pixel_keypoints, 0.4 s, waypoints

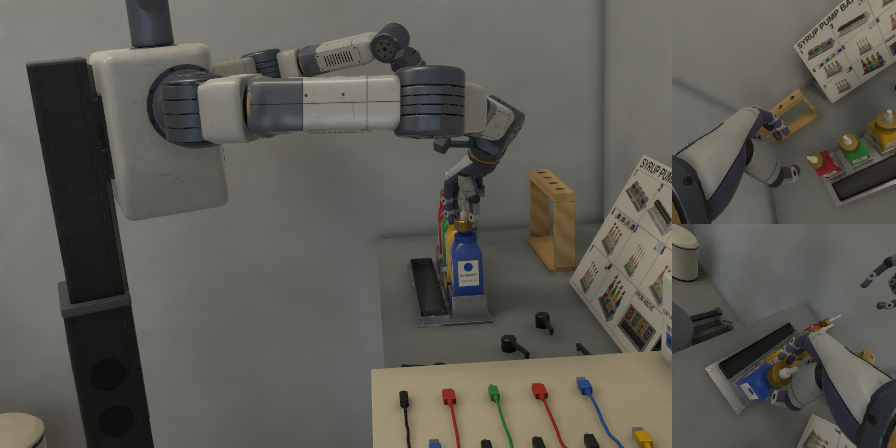R 243 -8 1475, 9 96 26, -37 -21 90, 47, tips 15 16 124, 24 78 126, 6 78 125, -10 41 66, -22 39 60. L 238 -205 1701, 9 96 26, -100 8 5, 49, tips 16 -15 124, 24 -79 125, 6 -79 126, -10 -41 66, -21 -39 60. Base. Camera 587, -9 -96 -26

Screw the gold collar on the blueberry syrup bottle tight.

R622400500644493513607492489t500500500i500500500m500500500r500500500l500500500 L604276501593361500622357501t500500500i500500500m500500500r500500499l500500500 B500500500
